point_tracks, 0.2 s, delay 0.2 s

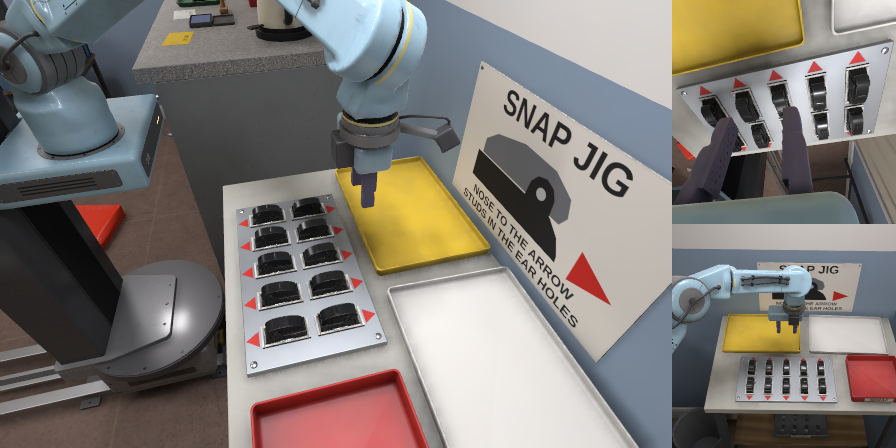R 40 -37 489, 2 74 68, 23 66 -72, 40. Camera 442, -2 -74 -68
0: (369.3, 109.5, 0.408)
1: (359.3, 181.8, 0.511)
2: (372.2, 209.0, 0.468)

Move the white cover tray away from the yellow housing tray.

done
